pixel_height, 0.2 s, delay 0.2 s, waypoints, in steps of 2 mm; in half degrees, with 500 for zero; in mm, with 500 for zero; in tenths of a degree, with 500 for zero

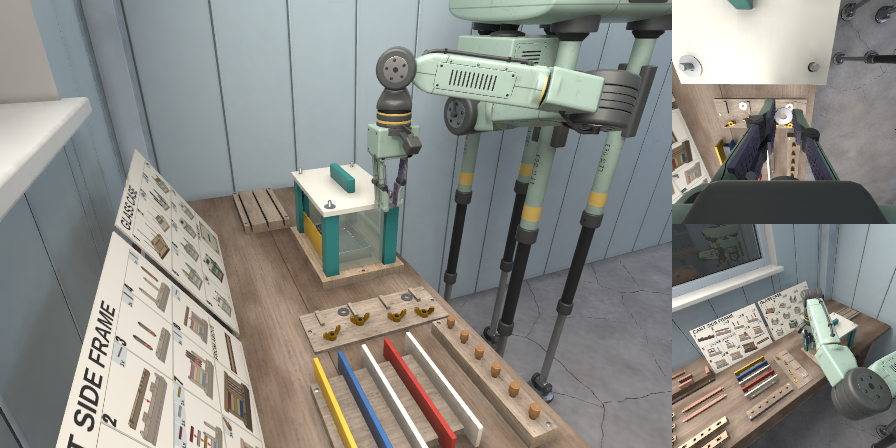R 104 323 747, 0 100 -1, 94 0 35, 21. Base. Camera 1252, 0 45 89, 100 1 0

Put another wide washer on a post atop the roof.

R391177474501501500479 B500500500
